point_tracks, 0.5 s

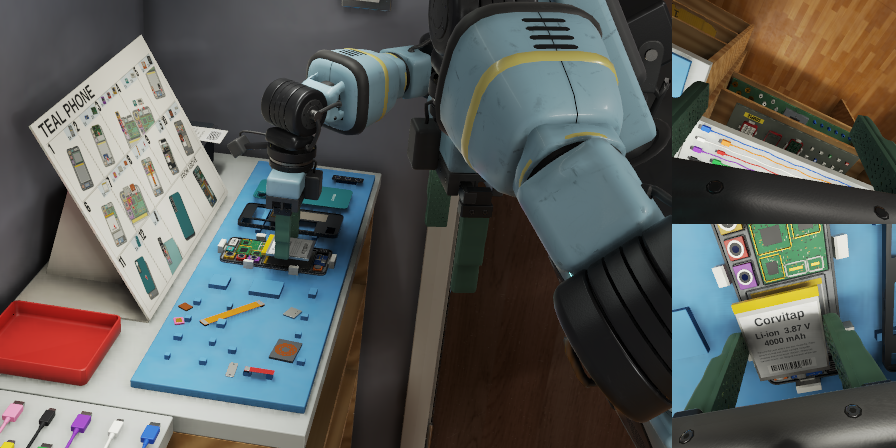R -73 24 1488, -7 90 44, 16 -42 89, 59. L 101 18 888, -7 89 45, 10 46 -88, 110. Base. Camera 744, 7 -89 -45
0: (290.1, 164.6, 1.436)
1: (280.4, 251.1, 1.453)
2: (291.2, 227.8, 1.523)
10: (466.5, 115.9, 0.834)
11: (464.8, 280.1, 0.831)
12: (435.1, 210.3, 0.946)
base: (0.000, 0.000, 0.000)

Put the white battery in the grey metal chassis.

0: (290.6, 166.9, 1.445)
1: (281.5, 252.1, 1.465)
2: (291.5, 229.8, 1.532)
10: (465.7, 116.5, 0.834)
11: (464.0, 280.9, 0.830)
12: (434.4, 210.9, 0.945)
